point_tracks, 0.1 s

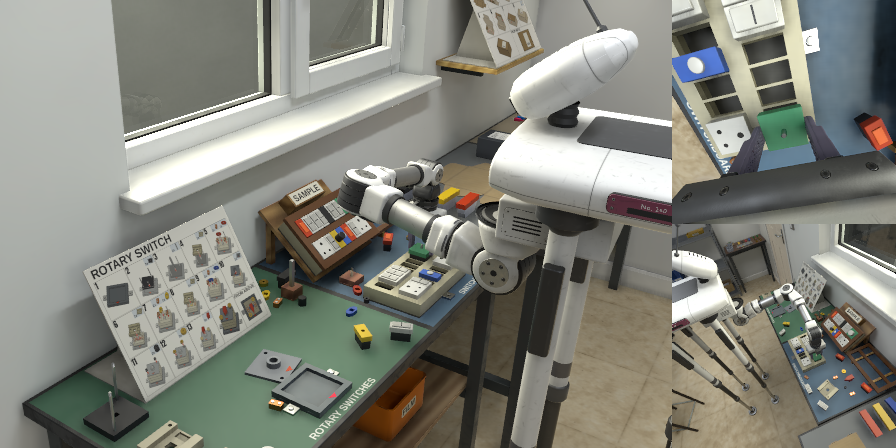R 239 65 2027, -3 91 42, -83 -25 49, 54. Base. Camera 971, 3 -91 -42
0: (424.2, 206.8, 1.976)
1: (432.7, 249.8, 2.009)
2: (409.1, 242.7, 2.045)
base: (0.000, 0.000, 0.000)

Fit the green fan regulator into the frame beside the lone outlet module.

0: (423.9, 210.3, 1.980)
1: (430.8, 252.7, 2.015)
2: (410.5, 246.5, 2.047)
